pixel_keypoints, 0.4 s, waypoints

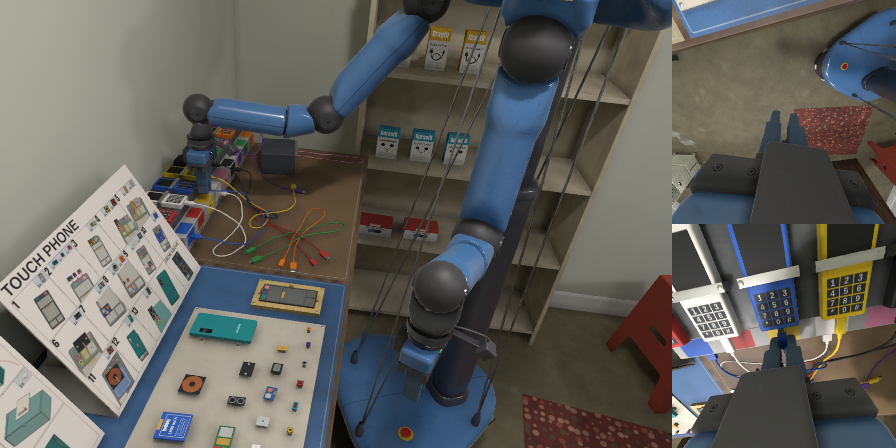R -359 -100 1363, -8 83 56, 11 -55 83, 11. L 131 274 836, -8 83 56, 49 -45 75, 13. Base. Camera 792, 8 -83 -55

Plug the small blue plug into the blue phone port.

R362383501364446504366441497 L589667500579734498573751502 B500500500
